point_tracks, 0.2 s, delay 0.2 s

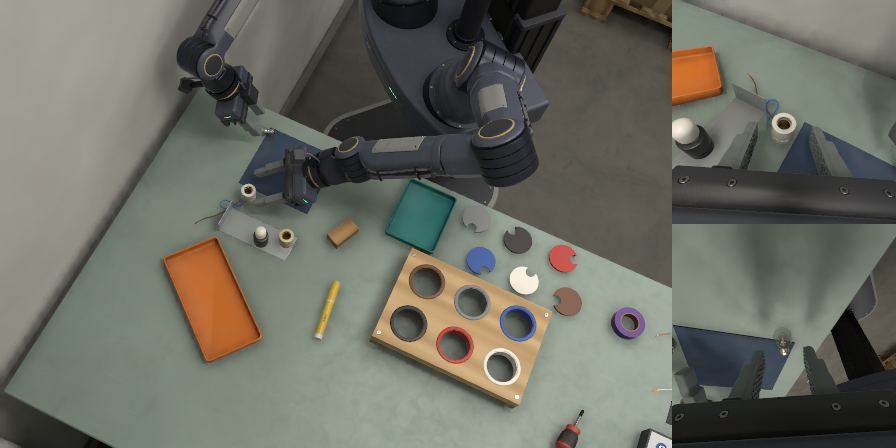R -167 -217 1608, 38 40 83, 10 -91 40, 42. L -152 -74 1551, -86 21 46, -2 -92 39, 56. Camera 1450, 8 -39 -92
0: (227.2, 88.2, 1.508)
1: (253.6, 132.3, 1.596)
2: (257.6, 107.0, 1.620)
10: (310.1, 172.2, 1.496)
11: (260.3, 169.7, 1.566)
12: (259.6, 203.7, 1.536)

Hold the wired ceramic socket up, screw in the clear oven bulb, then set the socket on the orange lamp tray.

0: (230.0, 96.4, 1.533)
1: (255.9, 139.4, 1.621)
2: (259.8, 114.4, 1.646)
10: (299.0, 176.7, 1.516)
11: (250.6, 174.4, 1.587)
12: (249.7, 207.9, 1.557)
